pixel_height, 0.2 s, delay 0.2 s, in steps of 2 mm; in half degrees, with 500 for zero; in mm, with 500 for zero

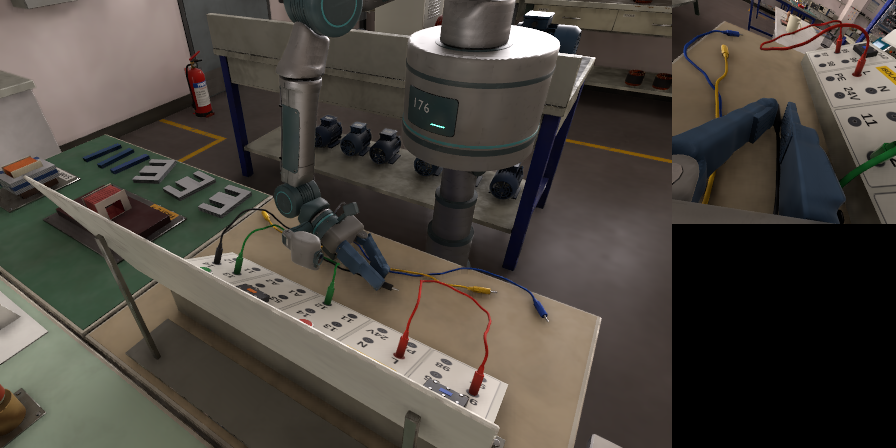R 61 580 581, 65 36 -67, -68 -10 -72, 10. Camera 1418, -2 60 80, 100 4 0

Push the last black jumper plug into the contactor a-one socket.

R379251446528498510490
